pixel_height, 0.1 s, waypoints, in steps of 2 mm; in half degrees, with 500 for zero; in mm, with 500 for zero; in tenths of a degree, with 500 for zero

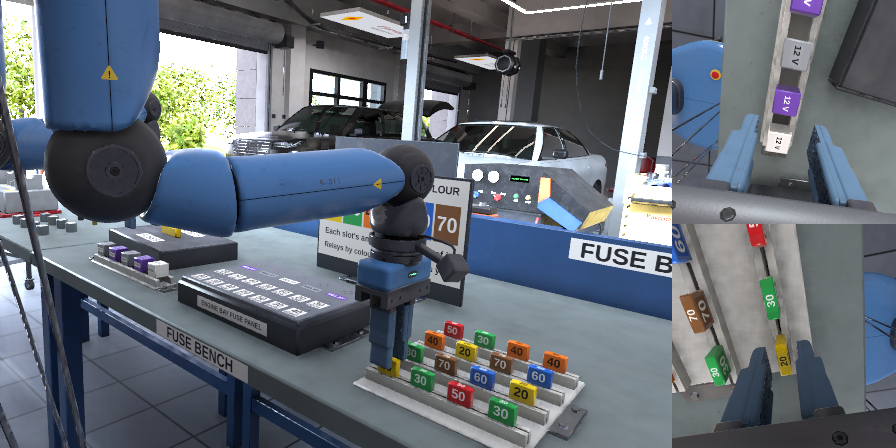R 81 267 597, 0 100 0, -65 0 -76, 24. L -382 193 1004, 0 100 0, 65 0 76, 44. Base. Camera 1176, 1 18 98, 100 -5 0

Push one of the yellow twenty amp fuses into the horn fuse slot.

R388358450500502501476 L143220492500499500500 B500500500
